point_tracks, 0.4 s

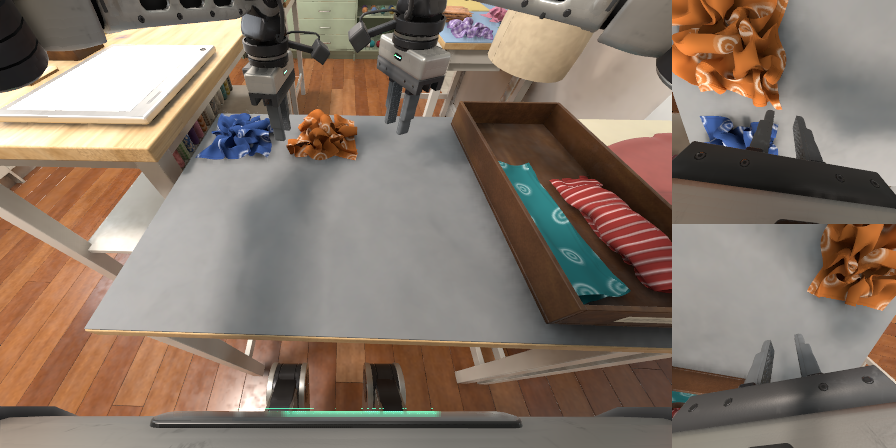R 113 -190 444, 0 60 80, -42 -72 55, 30. L -109 -193 489, 0 61 79, -16 78 -60, 28. Base. Head 0 53. Camera 352, 0 -61 -80
0: (412.9, 42.5, 0.349)
1: (403.9, 127.3, 0.431)
2: (388.6, 114.1, 0.458)
10: (268.6, 60.7, 0.394)
11: (277.9, 134.7, 0.475)
12: (284.7, 121.9, 0.503)
base: (0.000, 0.000, 0.000)
head: (0.001, 0.920)

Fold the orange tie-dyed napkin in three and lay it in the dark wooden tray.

0: (414.0, 44.1, 0.351)
1: (403.6, 128.0, 0.433)
2: (390.7, 115.2, 0.460)
10: (273.1, 64.7, 0.403)
11: (283.1, 136.8, 0.483)
12: (286.4, 123.9, 0.512)
